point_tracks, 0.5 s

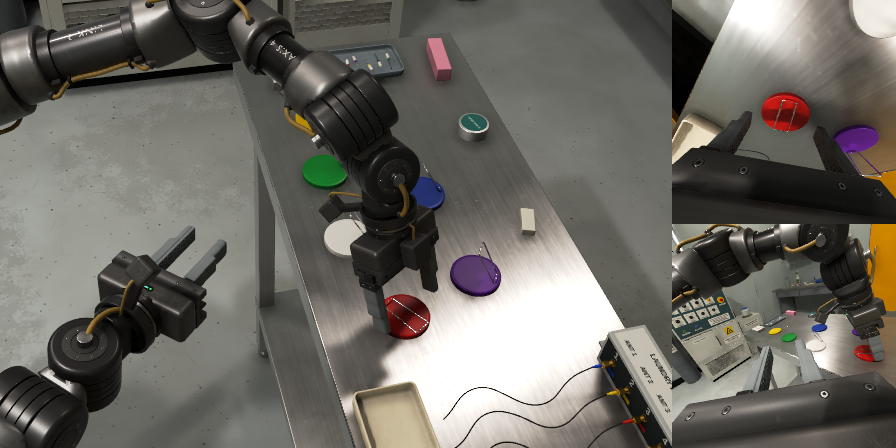R -156 24 1053, 46 -57 68, 88 37 -29, 33. L 90 101 1170, 19 82 55, 68 -51 53, 86. Camera 948, 5 -68 -73
0: (138.0, 309.2, 0.971)
1: (182.0, 235.5, 1.061)
2: (220.1, 252.7, 1.046)
10: (390.9, 225.3, 1.104)
11: (430.7, 279.0, 1.198)
12: (378.1, 324.6, 1.142)

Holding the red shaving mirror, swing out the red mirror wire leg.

0: (138.2, 309.0, 0.971)
1: (182.1, 235.3, 1.061)
2: (220.2, 252.5, 1.046)
10: (390.6, 237.0, 1.117)
11: (429.9, 289.2, 1.211)
12: (378.2, 334.9, 1.154)
